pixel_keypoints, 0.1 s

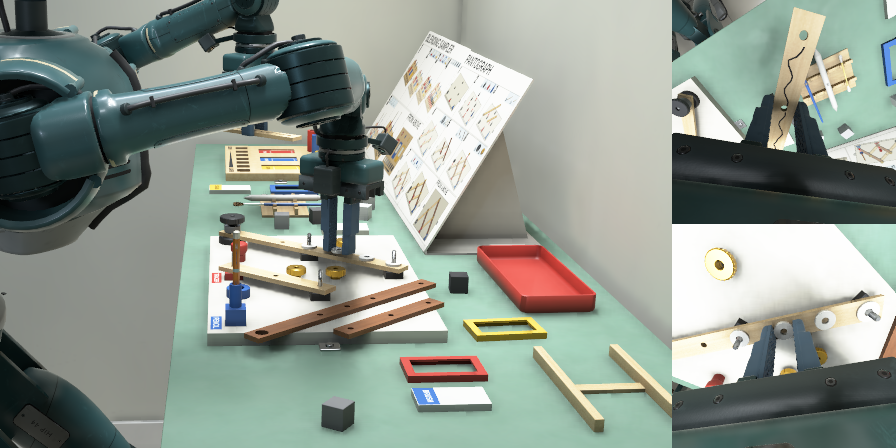R 5 27 1554, -3 97 24, 82 16 -54, 21. L -133 -158 1827, -2 97 25, 56 -20 81, 25. Base. Camera 442, 2 -97 -25

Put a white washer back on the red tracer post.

R501377494487502494509508495 L419244500426352499411357501 B500500500
